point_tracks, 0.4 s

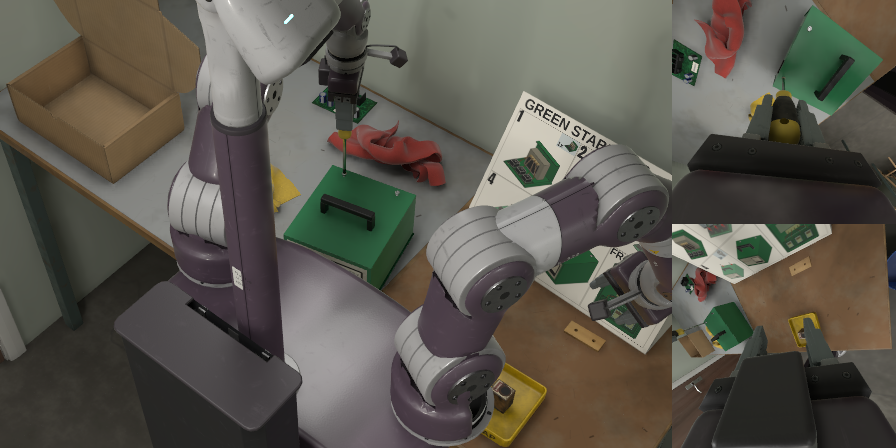R 416 112 1505, -15 21 97, 56 82 -9, 54. L 18 -193 1780, 1 65 76, -17 75 -64, 33. Base. Camera 2313, 0 -65 -76
0: (648.1, 285.8, 1.389)
1: (597.8, 277.4, 1.508)
2: (626.8, 318.1, 1.502)
10: (345.4, 62.4, 1.688)
11: (343.0, 124.7, 1.763)
12: (347.7, 104.3, 1.797)
base: (0.000, 0.000, 0.000)

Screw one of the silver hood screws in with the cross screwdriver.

0: (648.1, 285.9, 1.389)
1: (597.8, 277.5, 1.509)
2: (626.8, 318.2, 1.502)
10: (344.4, 64.6, 1.688)
11: (339.2, 118.2, 1.777)
12: (349.2, 114.6, 1.782)
